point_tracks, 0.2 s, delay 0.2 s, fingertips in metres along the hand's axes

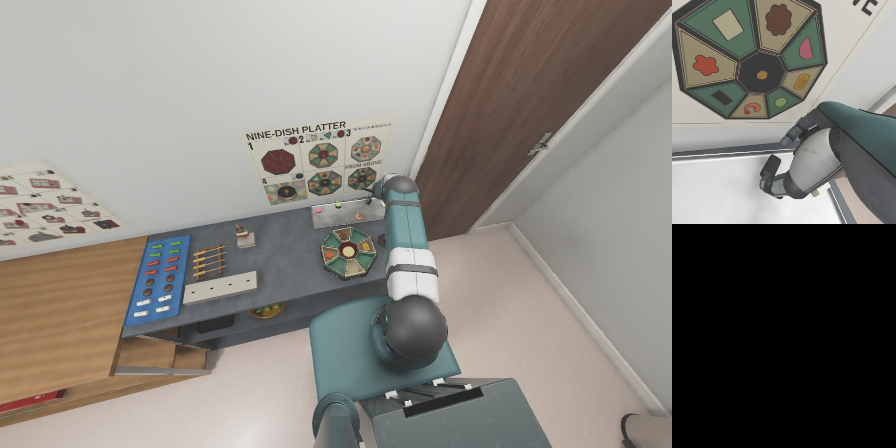R 181 -147 1209, -27 42 87, 46 -74 50, 30, tips 15 16 124, 15 78 126, 6 44 74. Base. Camera 985, 0 -56 -83
0: (378.2, 182.8, 1.105)
1: (366.7, 198.8, 1.197)
2: (370.3, 192.6, 1.222)
3 thumb: (0.015, 0.016, 0.124)
4 index: (0.015, 0.078, 0.126)
5 middle: (0.006, 0.044, 0.074)
base: (0.000, 0.000, 0.000)

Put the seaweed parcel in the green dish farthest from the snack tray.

0: (378.9, 185.0, 1.125)
1: (367.3, 200.2, 1.217)
2: (370.9, 194.0, 1.242)
3 thumb: (0.015, 0.016, 0.125)
5 middle: (0.006, 0.044, 0.073)
